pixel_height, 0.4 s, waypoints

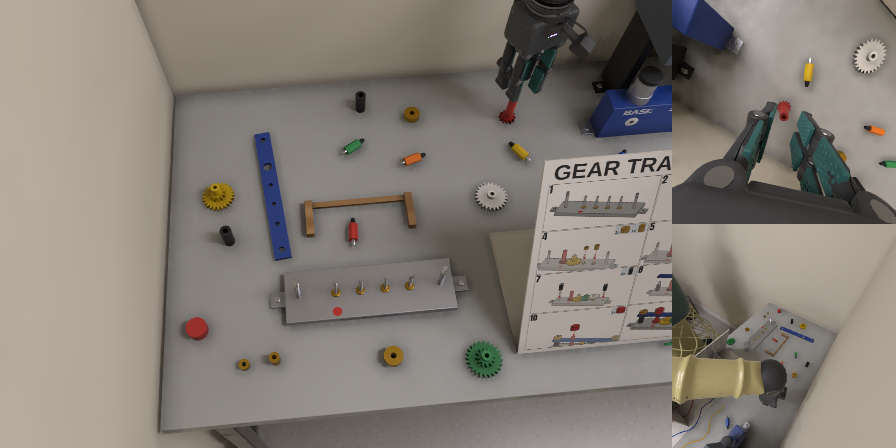R 280 731 642, 1 100 -1, -91 1 -42, 30. Camera 829, -2 89 46, 100 2 0

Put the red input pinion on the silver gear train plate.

R512099049500500500500
